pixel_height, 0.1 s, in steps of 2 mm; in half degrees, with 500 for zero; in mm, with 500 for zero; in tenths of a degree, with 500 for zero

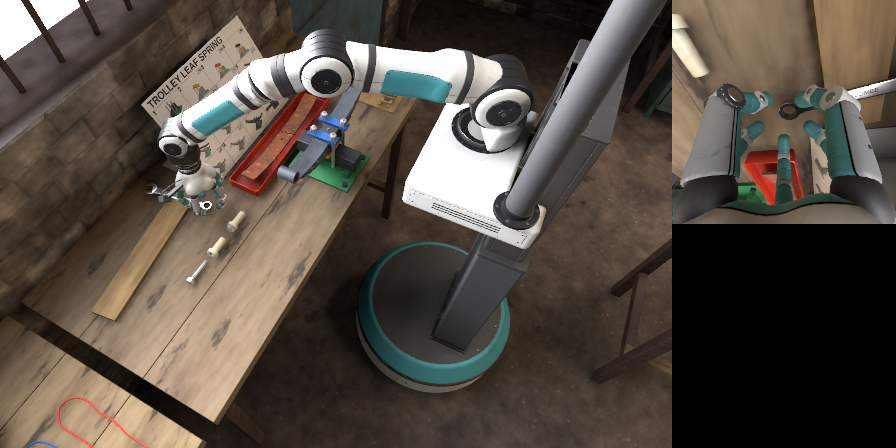R -360 1030 722, 4 100 -2, 4 2 100, 53, tips 0 -34 147, 33 -11 147, 20 28 147, -20 27 146, -33 -10 146. Base. Camera 1923, 0 85 53, 100 0 0

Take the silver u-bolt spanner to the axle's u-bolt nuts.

R208203439500500500501t500500500i500500500m500500500r501499500l500500500 B500500500
